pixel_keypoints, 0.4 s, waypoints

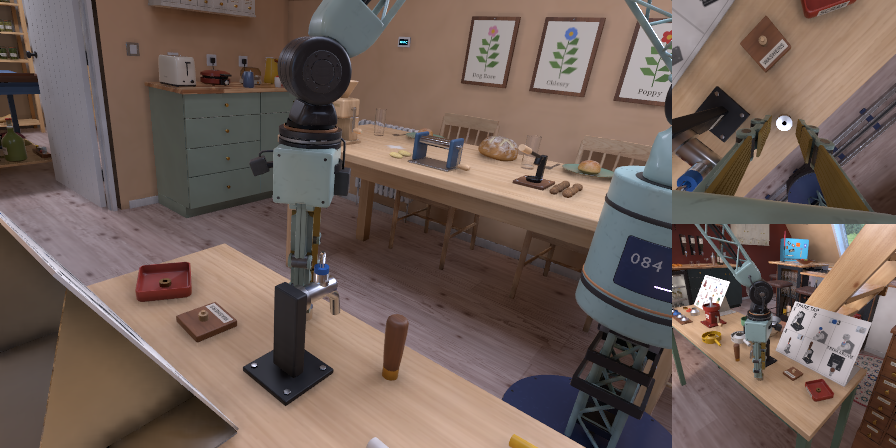R -53 105 710, -7 93 37, 12 -36 92, 50. Camera 421, 7 -92 -37

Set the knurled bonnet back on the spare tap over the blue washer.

R470514515463629514471596513
